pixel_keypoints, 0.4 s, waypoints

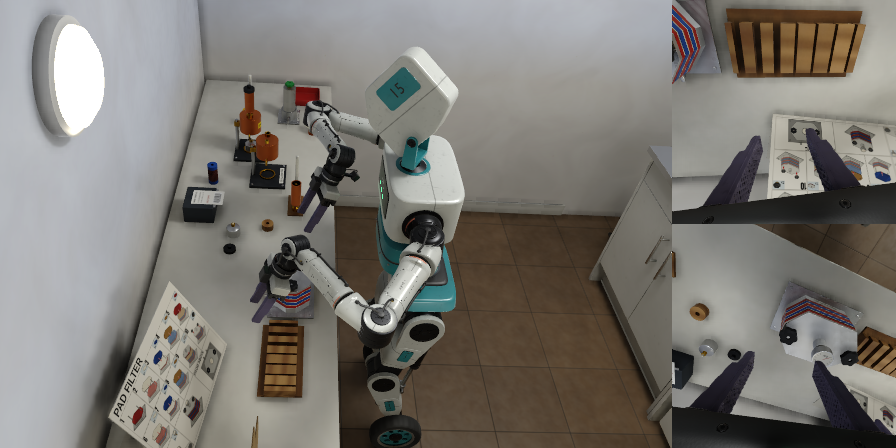R -98 -15 1926, -46 72 52, 26 67 -70, 80. L -225 240 1707, -47 69 55, 17 68 -71, 60. Base. Camera 1553, 7 -73 -68

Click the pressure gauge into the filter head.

done
